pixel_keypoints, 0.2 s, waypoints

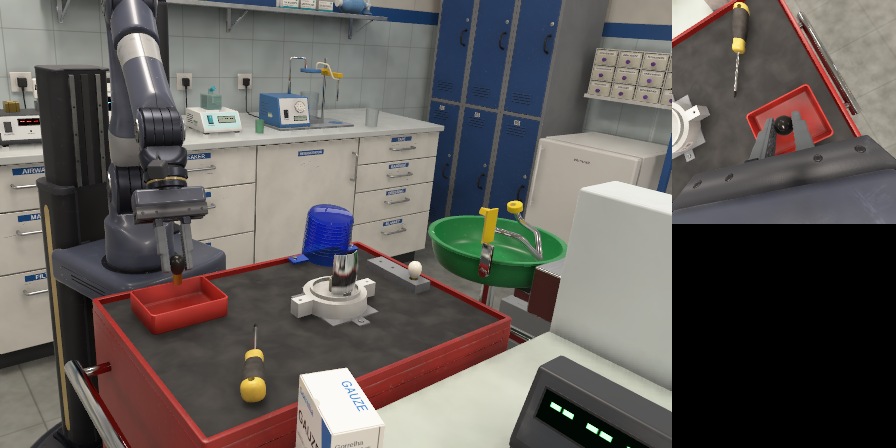R -254 64 926, 16 98 -12, -89 9 -44, 24. Camera 1358, 7 -94 -33

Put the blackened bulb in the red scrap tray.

R330480509351586508327590511
